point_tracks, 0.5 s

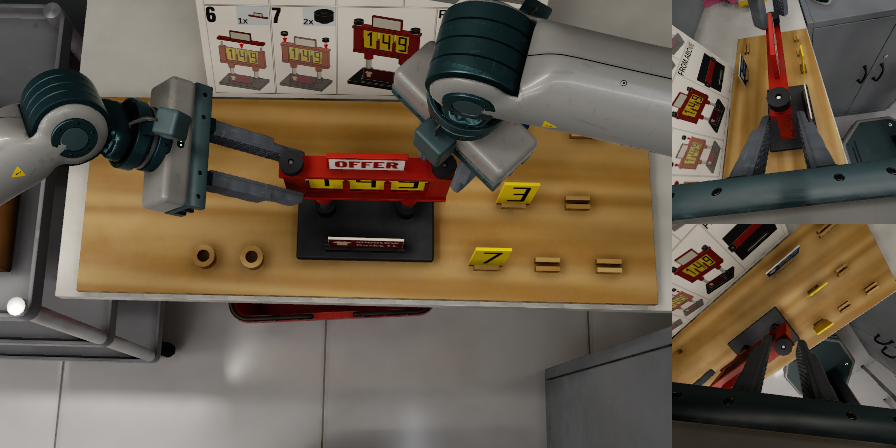R 114 -63 867, 3 22 97, 68 71 -18, 36. L -52 -52 932, 76 18 62, -2 97 -24, 36. Base. Camera 1040, -3 -24 -97
0: (458.6, 123.0, 0.750)
1: (426.2, 143.5, 0.872)
2: (464.4, 181.5, 0.862)
10: (195.0, 151.0, 0.857)
11: (287.6, 200.3, 0.925)
12: (289.5, 151.9, 0.938)
base: (0.000, 0.000, 0.000)

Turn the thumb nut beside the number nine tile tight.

0: (484.1, 159.0, 0.710)
1: (447.4, 164.5, 0.832)
2: (497.8, 191.5, 0.826)
10: (97.7, 126.1, 0.791)
11: (205.1, 181.0, 0.859)
12: (208.5, 129.2, 0.872)
